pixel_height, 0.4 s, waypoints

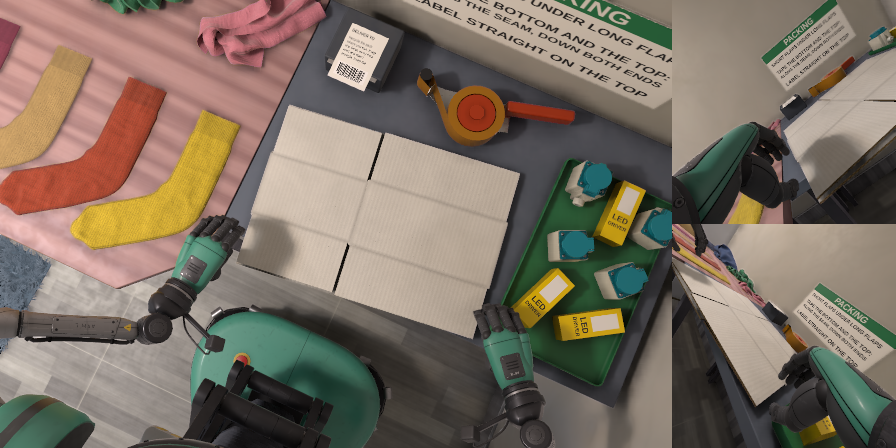R 263 1155 -52, -6 90 44, -24 -44 87, 36, tips 15 22 124, 21 72 125, 4 73 126, -12 73 122, -28 75 109. L -203 1147 105, 27 86 44, -43 51 -74, 36, tips 15 -22 124, 21 -73 125, 4 -73 126, -12 -73 122, -28 -75 109. Base. Camera 1199, -1 99 12, 100 1 0

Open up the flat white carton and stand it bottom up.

R478324030500500499501t500500500i500500500r500501500l500500500 L235245031498502502501t500500500i500500500r500500500l500500500 B500500500
